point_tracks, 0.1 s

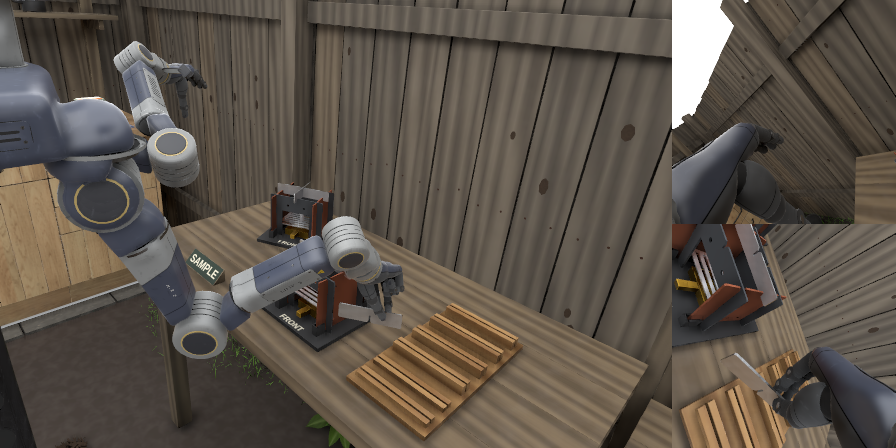R 92 174 913, 28 90 33, 29 -41 86, 0, tips 15 40 124, 24 53 126, 6 54 125, -10 43 56, -22 41 51. L -396 -349 1275, 10 55 83, -26 82 -51, 96, tips 15 12 123, 21 -106 124, 4 -106 125, -13 -107 122, -28 -104 102. Base. Camera 695, 6 -90 -42
0: (366.0, 257.7, 0.873)
1: (380.4, 313.5, 0.904)
2: (382.5, 307.7, 0.921)
3: (0.015, 0.040, 0.124)
4: (0.024, 0.053, 0.126)
5: (0.006, 0.054, 0.125)
6: (-0.010, 0.043, 0.056)
7: (-0.022, 0.041, 0.051)
10: (176.2, 61.5, 1.176)
11: (184.0, 112.3, 1.246)
12: (201.4, 84.0, 1.305)
13: (0.015, 0.012, 0.123)
14: (0.021, -0.106, 0.124)
15: (0.004, -0.106, 0.125)
16: (-0.013, -0.107, 0.122)
17: (-0.028, -0.104, 0.102)
base: (0.000, 0.000, 0.000)

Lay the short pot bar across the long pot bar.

0: (359.3, 240.5, 0.882)
1: (374.4, 294.6, 0.919)
2: (375.1, 288.9, 0.937)
3: (0.017, 0.056, 0.118)
4: (0.022, 0.043, 0.123)
5: (0.005, 0.048, 0.122)
6: (-0.010, 0.042, 0.056)
7: (-0.021, 0.041, 0.052)
10: (176.2, 61.5, 1.176)
11: (184.1, 112.3, 1.246)
12: (201.4, 84.0, 1.305)
